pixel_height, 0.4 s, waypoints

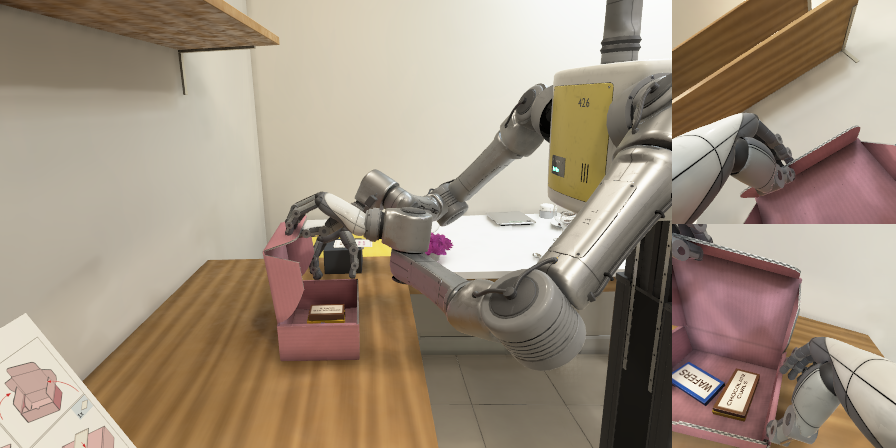R -23 400 1082, -3 94 -35, -98 4 20, 69, tips 12 8 133, 25 93 135, 6 93 135, -11 94 131. L -93 249 936, -85 49 17, 50 87 -3, 0, tips 17 -44 134, 26 -58 135, 6 -59 135, -12 -58 132. Base. Camera 489, -1 25 97, 100 5 0

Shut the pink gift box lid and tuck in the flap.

R334278076501500501498t500502501i500498500m500500500r500500500 L300250194501500500501t500499500i500497500m500499500r500498500 B500500500
